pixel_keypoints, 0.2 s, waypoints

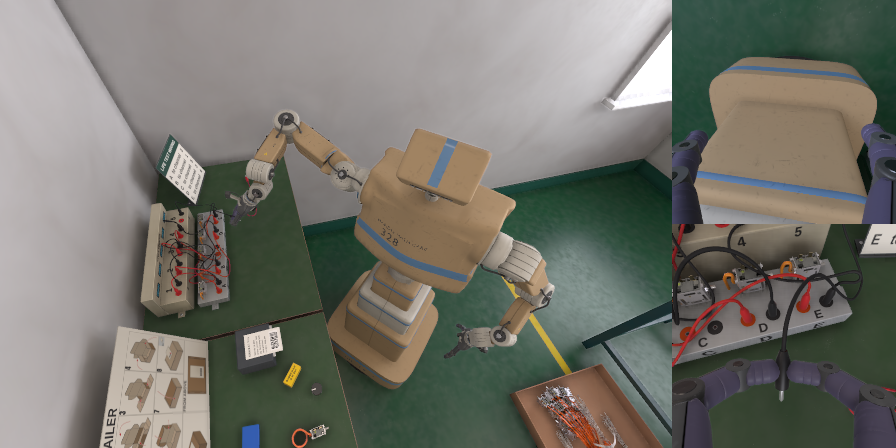R -414 -25 1246, -64 44 63, 4 -80 60, 5, tips 0 -11 129, 0 10 130. L 514 513 1369, -14 39 91, -51 76 -40, 126, tips 0 75 146, 0 -74 147. Base. Camera 1890, 2 -61 -80

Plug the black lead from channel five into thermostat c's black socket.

R409474491391494486391490480t500514491i500477484 L629670500 B500500500
